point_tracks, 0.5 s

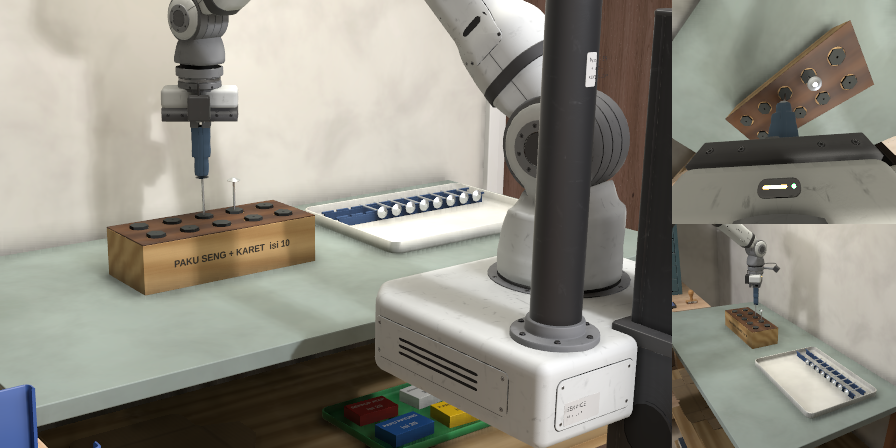R -202 -86 1685, -1 96 27, 100 -1 6, 0. Base. Camera 506, 0 -97 -26
0: (198.8, 86.5, 1.652)
1: (194.0, 166.0, 1.684)
2: (207.4, 166.0, 1.685)
base: (0.000, 0.000, 0.000)

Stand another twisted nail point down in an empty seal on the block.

0: (199.1, 105.4, 1.661)
1: (195.2, 184.5, 1.691)
2: (208.7, 184.2, 1.693)
